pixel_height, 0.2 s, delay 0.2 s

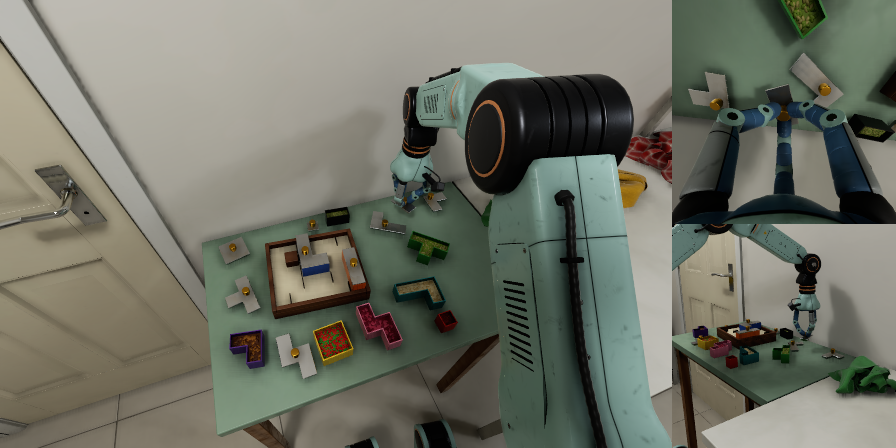R 172 568 569, 0 100 1, -100 0 5, 8, tips 0 -12 145, 10 6 146, -10 6 146. Base. Camera 638, 0 76 65, 100 0 0

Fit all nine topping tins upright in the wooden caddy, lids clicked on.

R366199075502432500521t500528481i466480469m533481469
